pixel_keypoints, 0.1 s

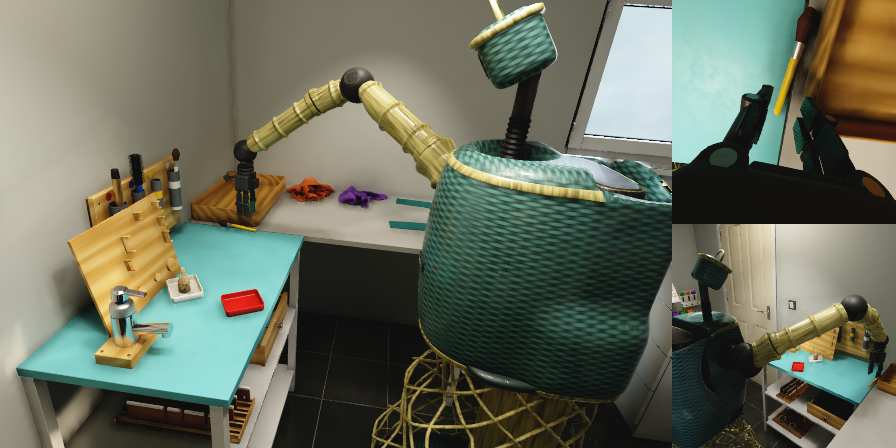R -354 -59 1654, -7 92 40, 26 -37 89, 39. Base. Camera 731, 7 -91 -40

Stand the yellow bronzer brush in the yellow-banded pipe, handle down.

R410435501407482501414474501 B500500500
